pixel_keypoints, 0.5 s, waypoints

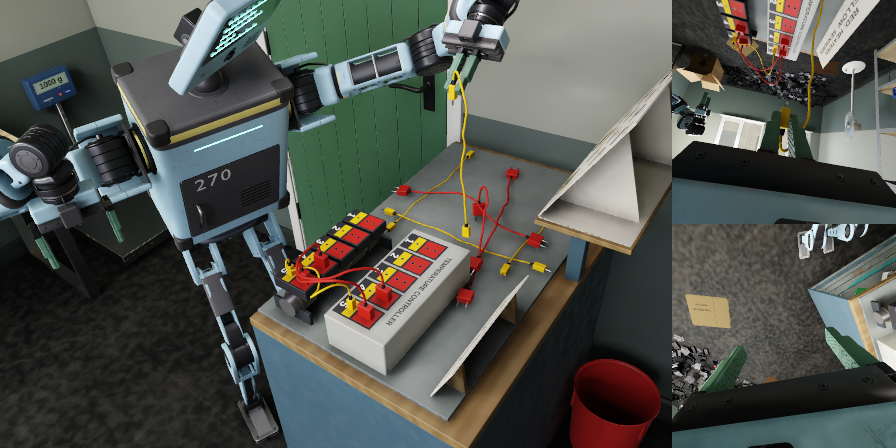R -464 44 1067, 11 79 60, 85 -39 36, 110. L 223 -257 1073, -41 91 -7, 77 31 -55, 12. Base. Camera 936, -11 -79 -60

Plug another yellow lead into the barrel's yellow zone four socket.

L601339527581423530572420524 B500500500
